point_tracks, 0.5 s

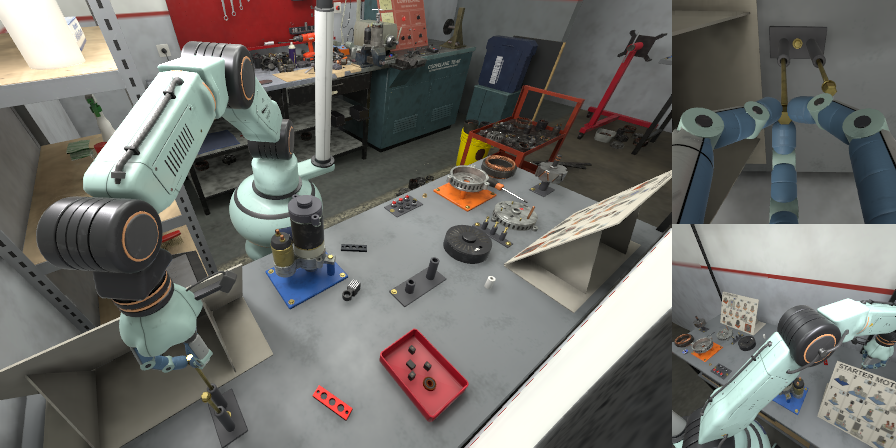R -224 202 457, 1 76 65, 9 64 -76, 6, tips 0 -10 146, 10 6 146, -10 6 146. Base. Camera 658, -1 -76 -65
0: (157.4, 309.9, 0.379)
1: (190.6, 346.9, 0.467)
2: (185.7, 363.6, 0.447)
3: (0.000, -0.010, 0.146)
4: (0.010, 0.006, 0.146)
5: (-0.010, 0.006, 0.146)
base: (0.000, 0.000, 0.000)

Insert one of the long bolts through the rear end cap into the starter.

0: (164.3, 249.8, 0.348)
1: (197.0, 303.6, 0.433)
2: (195.3, 315.4, 0.418)
3: (0.000, -0.004, 0.143)
4: (0.000, 0.000, 0.140)
5: (0.000, 0.000, 0.140)
